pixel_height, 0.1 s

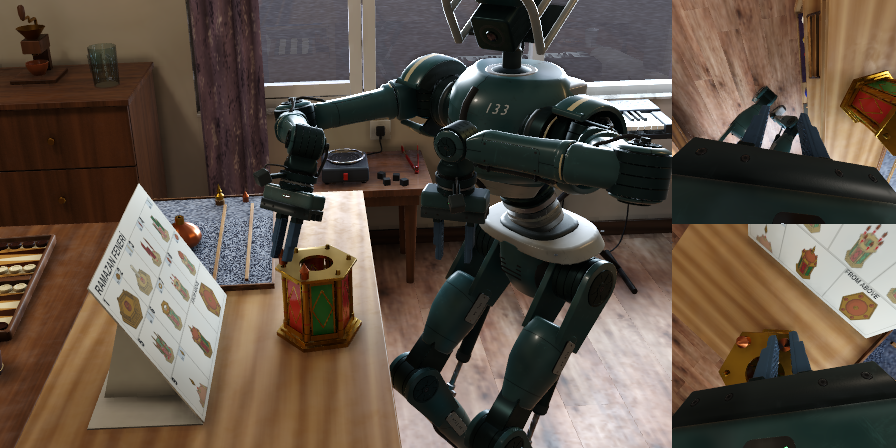R -122 704 1391, -24 91 -34, -82 -1 57, 16. L 187 683 1331, 0 100 0, -94 0 33, 40. Base. Camera 880, -1 42 91, 100 3 0

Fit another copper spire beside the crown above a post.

R281255171500500500484 L453252197 B500500500
